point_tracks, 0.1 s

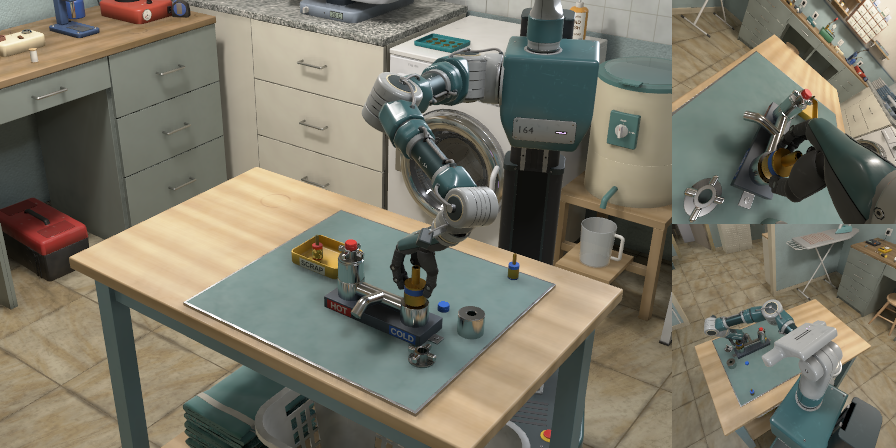R 148 115 1683, 2 88 47, -72 -31 62, 38, tips 14 20 124, 24 72 125, 6 73 126, -10 40 66, -22 39 60. Base. Camera 1001, -1 -88 -47
0: (415.6, 228.4, 1.626)
1: (426.3, 290.3, 1.665)
2: (402.4, 279.4, 1.701)
3: (0.014, 0.020, 0.124)
4: (0.024, 0.072, 0.125)
5: (0.006, 0.073, 0.126)
6: (-0.010, 0.040, 0.066)
7: (-0.022, 0.039, 0.060)
base: (0.000, 0.000, 0.000)

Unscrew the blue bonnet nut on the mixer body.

0: (415.7, 228.1, 1.626)
1: (424.8, 287.5, 1.673)
2: (404.4, 282.1, 1.692)
3: (0.015, 0.030, 0.122)
4: (0.023, 0.069, 0.124)
5: (0.006, 0.068, 0.124)
6: (-0.010, 0.040, 0.064)
7: (-0.022, 0.039, 0.058)
